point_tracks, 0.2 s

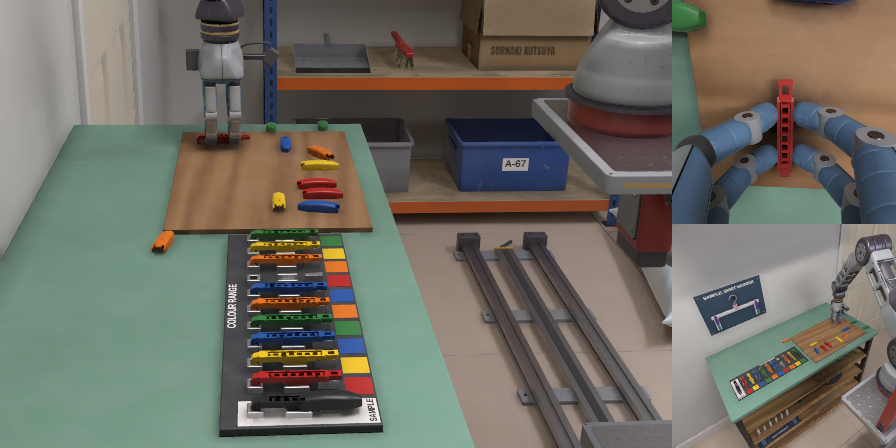R -181 -146 1608, -2 92 39, 16 38 -91, 10, tips 18 -11 147, 18 14 147, -18 13 147, -18 -13 147. Base. Camera 511, 2 -92 -38
0: (219.6, 57.3, 1.562)
1: (220.9, 128.8, 1.621)
2: (221.9, 134.4, 1.594)
3: (0.018, -0.011, 0.147)
4: (0.018, 0.014, 0.147)
5: (-0.018, 0.013, 0.147)
6: (-0.018, -0.013, 0.147)
base: (0.000, 0.000, 0.000)

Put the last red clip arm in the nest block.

0: (220.4, 44.9, 1.542)
1: (221.8, 118.6, 1.598)
2: (222.5, 122.3, 1.580)
3: (0.018, -0.005, 0.143)
4: (0.018, 0.004, 0.142)
5: (-0.018, 0.002, 0.142)
6: (-0.018, -0.003, 0.142)
